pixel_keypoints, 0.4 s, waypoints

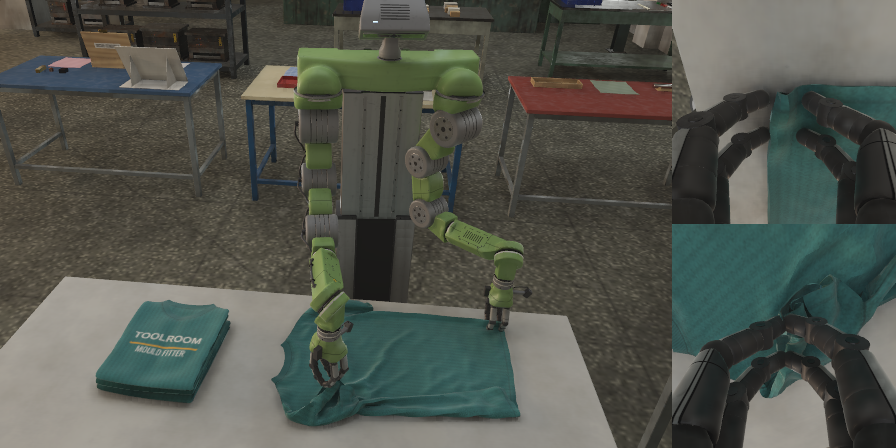R -20 400 1447, -2 86 51, 79 33 -52, 0, tips 18 -4 146, 18 7 147, -18 5 147, -18 -3 147. L 493 307 1731, -2 86 51, -11 51 -86, 26, tips 18 22 146, 18 -20 147, -18 -20 147, -18 20 146. Base. Camera 1160, 1 -86 -51

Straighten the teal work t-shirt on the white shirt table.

R491649510t501534475i500453460m500455461r500546458 L663600500657650502655639498t500499500i500501499m500500500r500500500 B500500500
